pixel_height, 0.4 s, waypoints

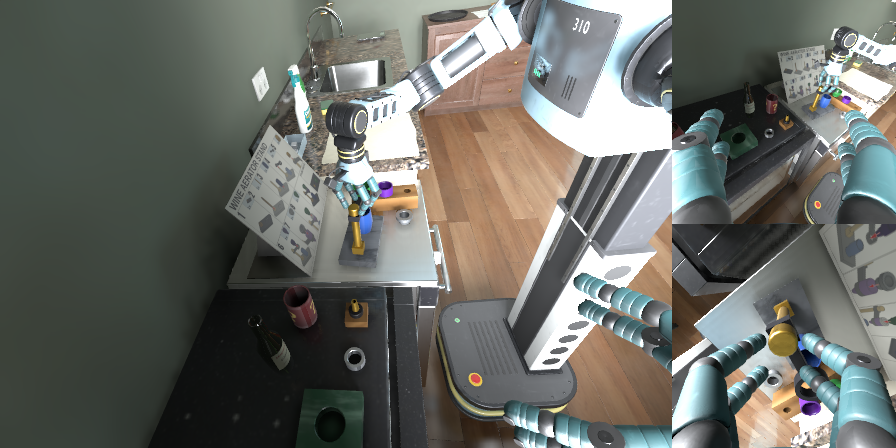R -19 494 607, 0 100 0, -76 0 64, 33, tips 19 -24 131, 19 25 131, -19 24 131, -19 -24 131. L 148 277 111, -63 36 68, 70 -11 71, 112, tips 19 66 131, 19 -66 131, -19 -66 131, -19 66 131. Base. Camera 677, -10 67 73, 99 15 0

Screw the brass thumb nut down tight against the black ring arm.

R349202184500376500500t500499500i500500500m500500500r500500500 L564357400500500500500 B500500500
